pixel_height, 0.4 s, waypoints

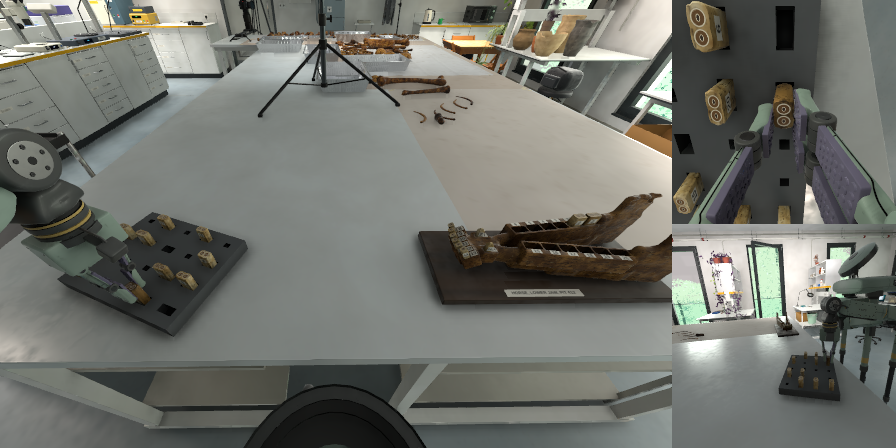R -370 380 247, 0 100 0, -35 0 -93, 15. Base. Head -1 43. Camera 452, 0 68 73, 100 0 0

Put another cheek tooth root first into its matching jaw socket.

R108267124500500500495
